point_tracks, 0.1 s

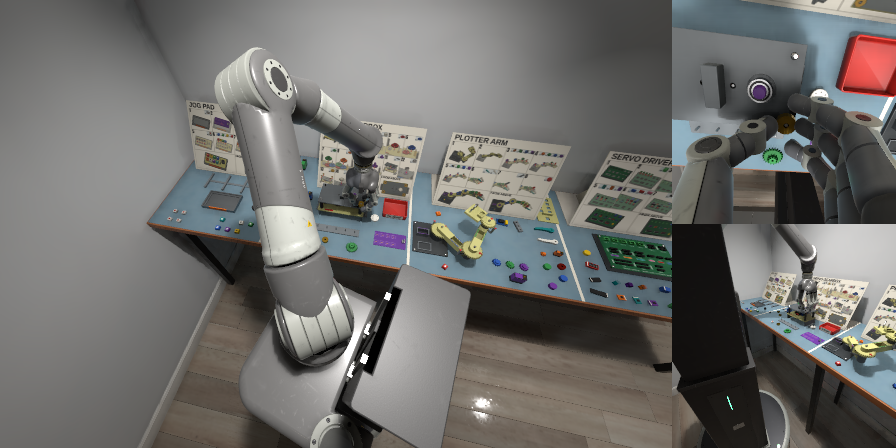R 95 -86 975, 4 56 83, 99 9 -11, 18, tips 0 -19 175, 30 13 176, 0 23 179, -30 12 176. Base. Head -64 56. Camera 875, 0 -56 -83
0: (361.1, 178.5, 0.876)
1: (354.7, 200.2, 0.977)
2: (364.7, 201.0, 0.973)
3: (0.000, -0.019, 0.175)
4: (0.030, 0.013, 0.176)
5: (0.000, 0.023, 0.179)
6: (-0.030, 0.012, 0.176)
base: (0.000, 0.000, 0.000)
head: (-1.118, 0.976)

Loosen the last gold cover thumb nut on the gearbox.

0: (361.3, 178.6, 0.875)
1: (356.7, 200.8, 0.975)
2: (362.9, 200.4, 0.974)
3: (0.000, -0.018, 0.174)
4: (0.030, 0.013, 0.175)
5: (0.000, 0.022, 0.178)
6: (-0.030, 0.012, 0.175)
